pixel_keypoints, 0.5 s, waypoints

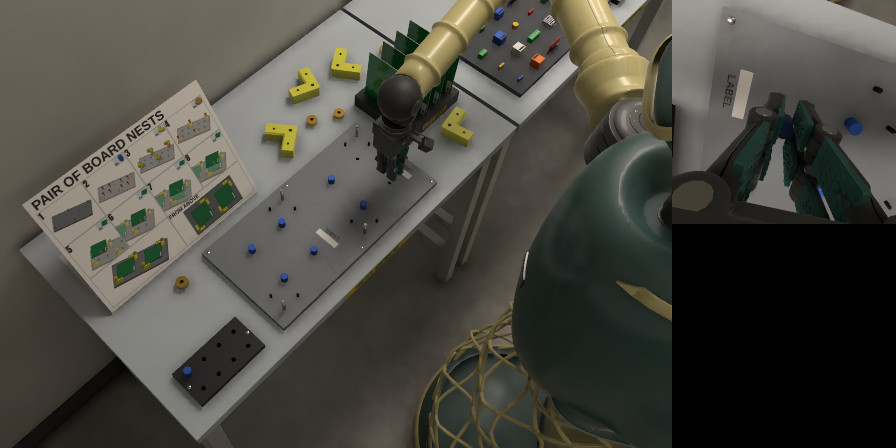R 121 -127 1521, -1 51 86, -68 62 -38, 11. Base. Camera 1317, 0 -50 -86

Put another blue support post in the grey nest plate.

R556381527555424524548433526 B500500500
